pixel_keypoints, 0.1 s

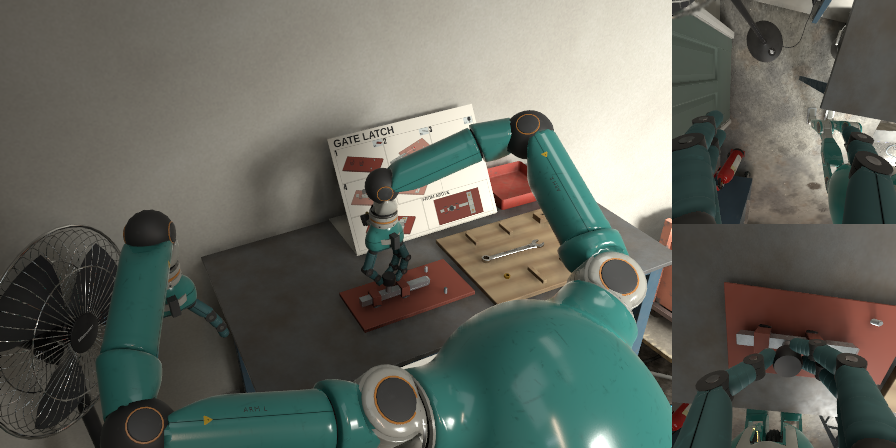R 111 118 1381, 7 83 55, 83 -35 43, 18, tips 0 -17 143, 12 14 144, -12 23 146. L -260 209 1046, 7 83 55, 86 -33 40, 126, tips 0 75 145, 12 -74 147, -12 -74 147. Base. Camera 942, -7 -83 -55

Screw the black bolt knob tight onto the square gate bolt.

R548512498544581501553575496t500528485i500482492m500472489 L331601499 B500500500
